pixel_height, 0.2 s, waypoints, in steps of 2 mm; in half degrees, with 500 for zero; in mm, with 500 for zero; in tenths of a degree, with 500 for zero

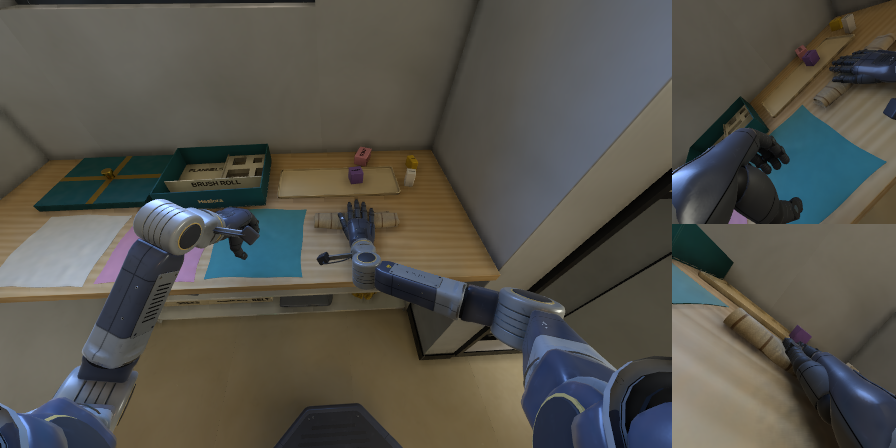R 54 620 511, -1 86 50, 1 -50 86, 30, tips 56 103 75, 27 144 97, 4 154 102, -17 145 97, -40 123 85. L -209 479 369, 1 100 6, -16 6 -99, 45, tips 15 -17 124, 21 -77 125, 4 -77 125, -13 -78 122, -28 -80 109. Base. Camera 1416, 0 74 67, 100 0 0

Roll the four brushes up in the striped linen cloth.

R352235397500500499502t503498501i500500500m500500500r500500500l500500500 L247243468500500500501t500500500i500500500m500500500r500500500l500500500 B500500500
